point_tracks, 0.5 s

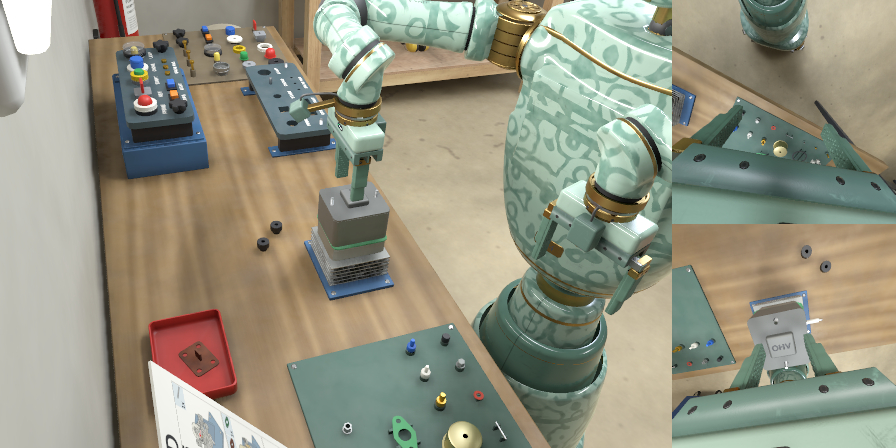R 22 -68 939, -7 75 66, -36 -63 69, 54. L 324 70 787, -7 76 65, 59 56 -58, 110. Base. Camera 740, 6 -76 -65
0: (355.0, 115.5, 0.861)
1: (357.4, 194.3, 0.914)
2: (339.9, 167.5, 0.965)
10: (608.4, 206.1, 0.709)
11: (617.2, 305.7, 0.749)
12: (536.7, 247.0, 0.825)
base: (0.000, 0.000, 0.000)

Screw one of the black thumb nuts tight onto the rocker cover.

0: (284.5, 104.5, 0.872)
1: (292.9, 179.2, 0.933)
2: (275.7, 160.5, 0.969)
10: (607.9, 206.0, 0.709)
11: (616.8, 305.5, 0.749)
12: (536.4, 247.0, 0.825)
